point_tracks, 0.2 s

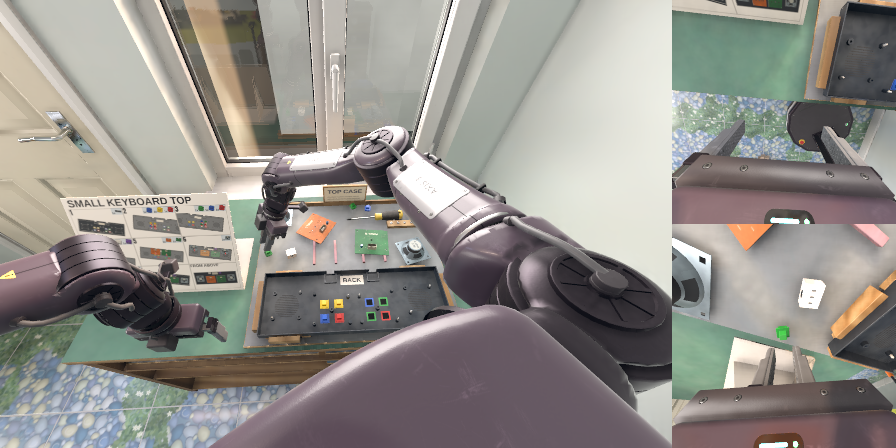R -220 61 794, -35 74 57, 53 66 -53, 24. L -296 235 527, 0 63 78, 100 -4 3, 110. Base. Head -33 51. Camera 733, 0 -63 -78
0: (272.7, 213.4, 0.725)
1: (262.0, 237.8, 0.806)
2: (267.3, 247.7, 0.782)
10: (161.8, 316.6, 0.434)
11: (224.3, 334.5, 0.530)
12: (160.5, 338.0, 0.525)
base: (0.000, 0.000, 0.000)
head: (-0.580, 0.891)

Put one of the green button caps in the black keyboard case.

0: (273.0, 213.8, 0.727)
1: (262.3, 238.1, 0.807)
2: (267.6, 247.9, 0.784)
10: (161.9, 316.6, 0.434)
11: (224.3, 334.5, 0.530)
12: (160.5, 338.0, 0.525)
